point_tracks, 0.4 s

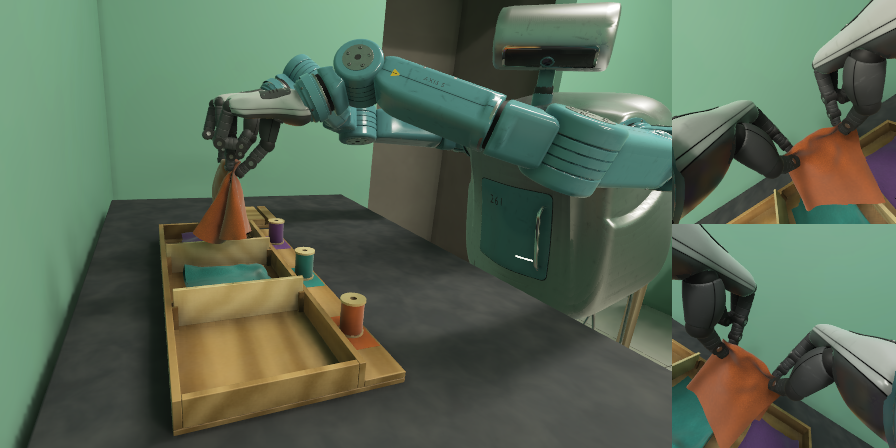R -186 -109 670, -29 95 -12, -81 -31 -50, 0, tips 15 30 124, 18 43 123, 7 44 67. L -153 -86 595, -49 81 33, 84 32 44, 1, tips 15 -28 124, 18 -44 123, 7 -44 66. Base. Camera 1087, 7 -96 -28
0: (242.5, 87.2, 0.684)
1: (224.8, 157.6, 0.675)
2: (213.0, 152.8, 0.665)
3: (0.015, 0.030, 0.124)
4: (0.018, 0.043, 0.123)
5: (0.007, 0.044, 0.067)
10: (264.2, 85.6, 0.555)
11: (234.7, 165.5, 0.599)
12: (221.0, 159.9, 0.590)
13: (0.015, -0.028, 0.124)
14: (0.018, -0.044, 0.123)
15: (0.007, -0.044, 0.066)
base: (0.000, 0.000, 0.000)

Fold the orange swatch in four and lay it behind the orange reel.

0: (242.5, 87.4, 0.683)
1: (224.8, 157.9, 0.674)
2: (212.9, 153.0, 0.664)
3: (0.015, 0.035, 0.123)
4: (0.018, 0.042, 0.122)
10: (264.2, 85.7, 0.554)
11: (234.5, 165.6, 0.598)
12: (221.0, 160.1, 0.589)
13: (0.015, -0.030, 0.123)
14: (0.018, -0.043, 0.123)
base: (0.029, 0.111, -0.001)
